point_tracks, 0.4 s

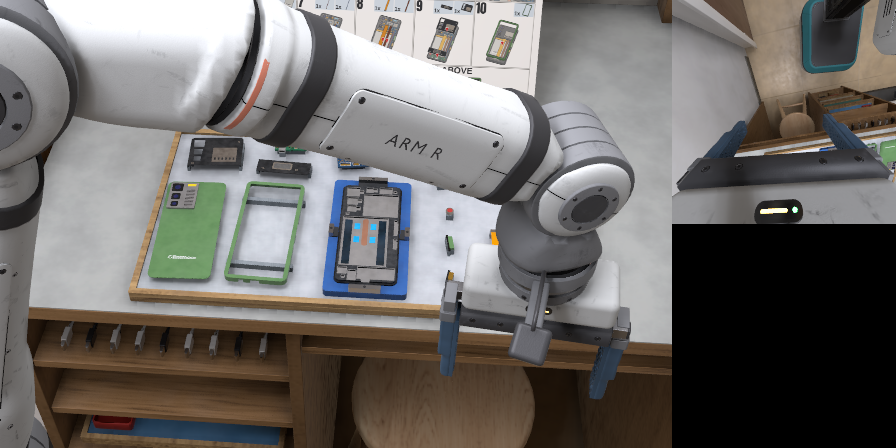R 152 119 803, 1 69 72, -98 -13 14, 110. Base. Camera 912, -1 -69 -72
0: (542.2, 271.9, 0.717)
1: (602.7, 380.8, 0.794)
2: (442.3, 356.4, 0.813)
base: (0.000, 0.000, 0.000)

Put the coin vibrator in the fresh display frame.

0: (542.1, 272.4, 0.717)
1: (602.7, 381.2, 0.794)
2: (442.3, 356.8, 0.813)
base: (0.010, 0.000, 0.000)
